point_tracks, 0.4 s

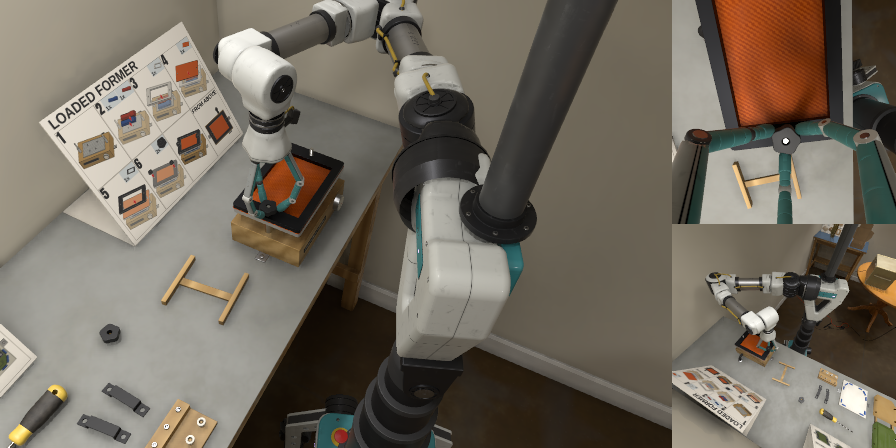R -134 -36 1077, -8 66 75, 48 68 -55, 30, tips 0 -19 199, 19 11 199, -19 12 199. Base. Camera 930, 9 -65 -75
0: (266.3, 159.2, 0.987)
1: (261.7, 196.5, 1.090)
2: (272.2, 213.4, 1.063)
3: (0.000, -0.019, 0.199)
4: (0.019, 0.011, 0.199)
5: (-0.019, 0.012, 0.199)
base: (0.000, 0.000, 0.000)

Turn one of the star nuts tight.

0: (267.6, 159.2, 0.987)
1: (272.8, 199.4, 1.088)
2: (263.4, 210.5, 1.066)
3: (0.000, -0.008, 0.195)
4: (0.004, 0.002, 0.194)
5: (-0.004, 0.003, 0.194)
